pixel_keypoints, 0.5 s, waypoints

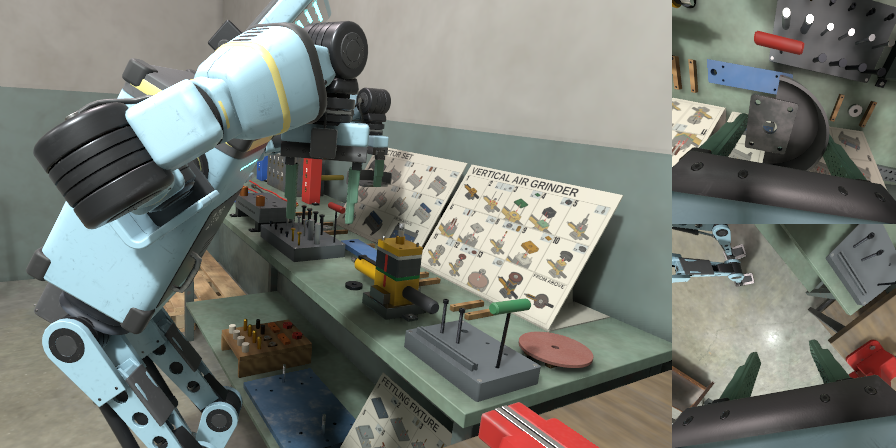R -21 -17 683, -7 97 23, 100 8 -2, 68. L 86 -124 1384, -6 97 24, -45 -24 86, 96. Base. Camera 407, 7 -97 -24

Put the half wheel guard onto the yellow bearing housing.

R490347500452476500516484500 L553372391550441398548450388
